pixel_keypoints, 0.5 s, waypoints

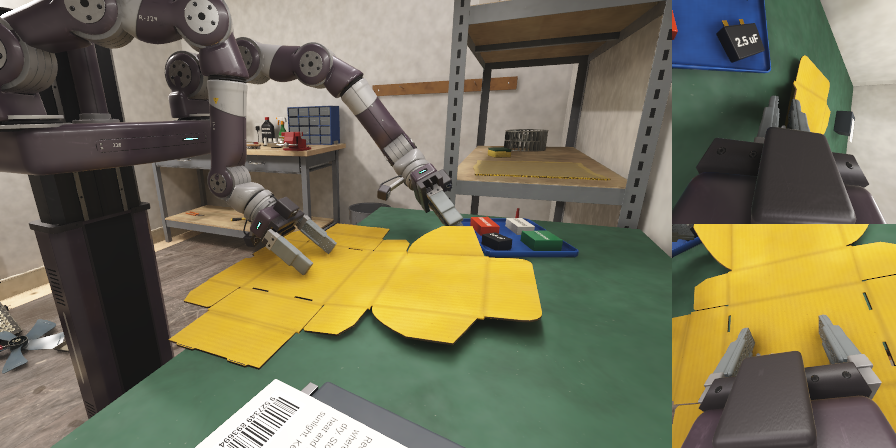R -36 56 654, 77 63 -14, -39 28 -88, 94. L 230 -4 690, 36 73 -58, -31 -49 -81, 17. Base. Camera 1126, -2 -96 -29

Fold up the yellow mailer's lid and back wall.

R432489500491536502464568502 L588451472616472407622528467
